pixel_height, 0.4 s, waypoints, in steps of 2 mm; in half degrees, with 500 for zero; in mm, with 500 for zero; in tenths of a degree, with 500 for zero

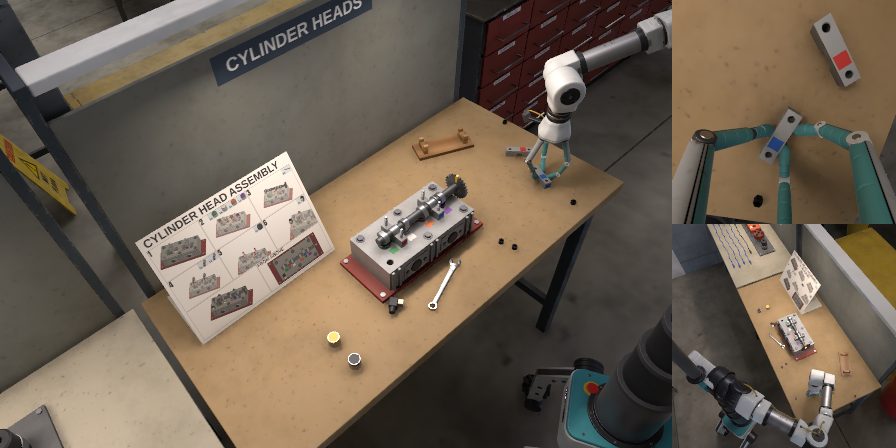R 487 1091 1106, 0 100 0, 94 0 33, 27, tips 0 -22 200, 18 11 200, -14 9 200. Base. Camera 1952, -8 75 66, 99 10 0

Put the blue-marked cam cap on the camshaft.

R542173431500500500474t500514496i487492495m512491494 B500500500
